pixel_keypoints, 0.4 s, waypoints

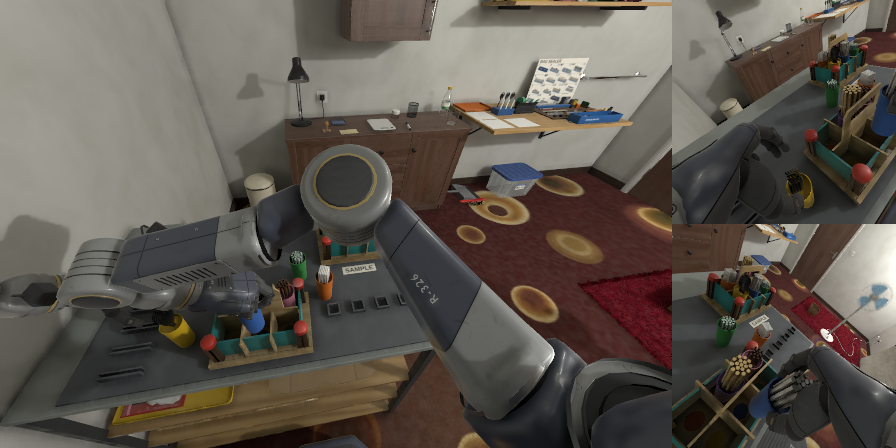R -179 162 478, -3 69 73, 92 -26 28, 41, tips 16 18 124, 24 74 125, 6 74 125, -10 43 56, -22 42 51. L -388 170 503, 33 74 59, -18 66 -73, 58, tips 15 -10 124, 24 -83 125, 6 -83 125, -10 -40 66, -21 -39 60. Base. Camera 647, 0 -74 -67

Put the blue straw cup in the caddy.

R392575525398626527421616515t500512498i499494499m500495499r500500500l500500500 L264567503303644508327598498t500500500i500500500m500500500r500500500l500500500 B500500500
